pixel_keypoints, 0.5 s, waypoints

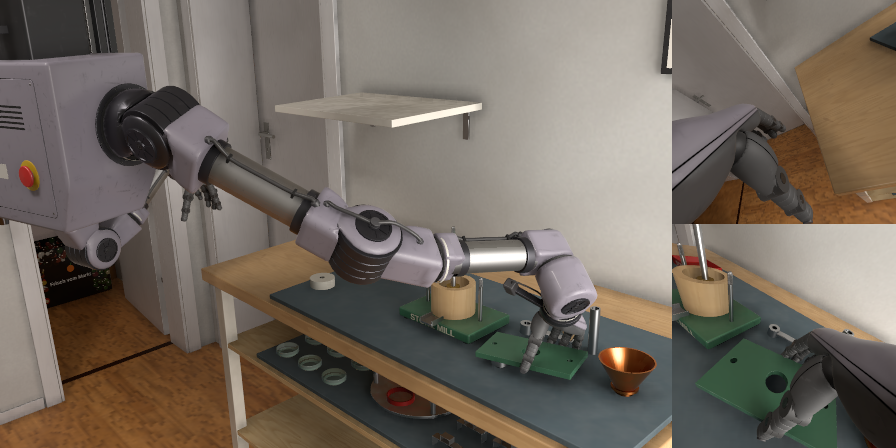R 358 230 1203, -21 86 46, 56 -28 78, 90, tips 15 -7 124, 25 98 126, 5 97 126, -15 95 122, -39 97 106. L -360 -34 1789, 5 95 30, -57 28 -78, 96, tips 15 12 123, 26 -105 124, 5 -106 125, -16 -106 122, -40 -102 103. Base. Camera 641, -5 -95 -30

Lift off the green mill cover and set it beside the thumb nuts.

R721608500687710498708670501t500499500i500501500m500501500r500501500l500501499 L360414500 B500500500
